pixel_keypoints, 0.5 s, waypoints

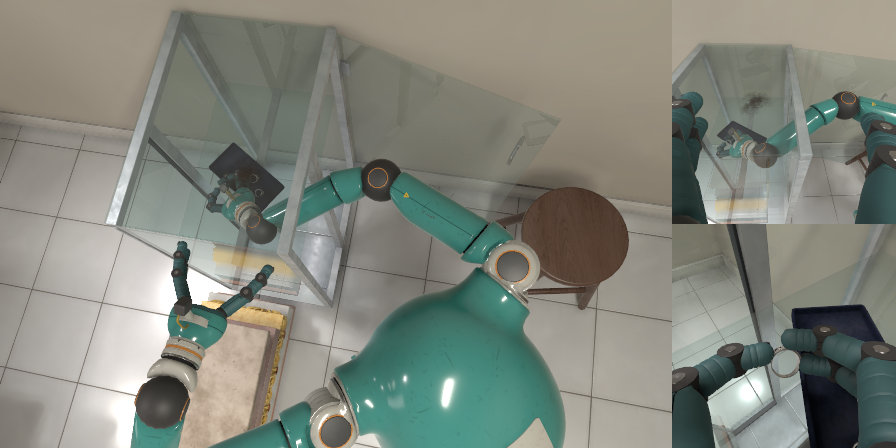R -304 -101 1351, -56 -48 67, 71 -70 9, 12, tips 0 -16 130, 12 6 130, -12 18 131. L -187 65 858, 25 -80 54, 97 22 -13, 126, tips 0 75 145, 12 -74 147, -12 -74 147. Camera 1292, -9 -27 -96

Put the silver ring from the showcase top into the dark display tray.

R396447504380413505386407504t500504499i500500500m500496498 L359654500
